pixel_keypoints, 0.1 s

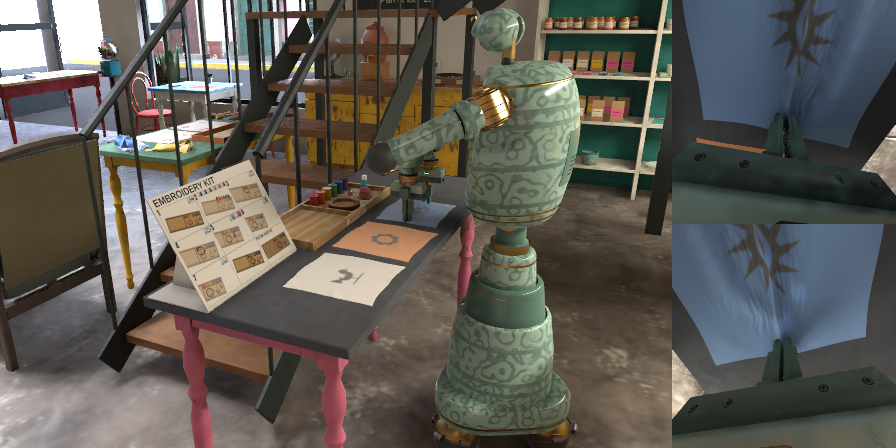R 335 -89 2154, 2 94 35, -89 -14 42, 2. L 241 -23 1977, 1 94 34, 89 14 -43, 5. Base. Camera 1520, -2 -94 -35

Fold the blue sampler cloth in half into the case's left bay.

R591416500591464502589463499 L571437500573489501568489499 B500500500
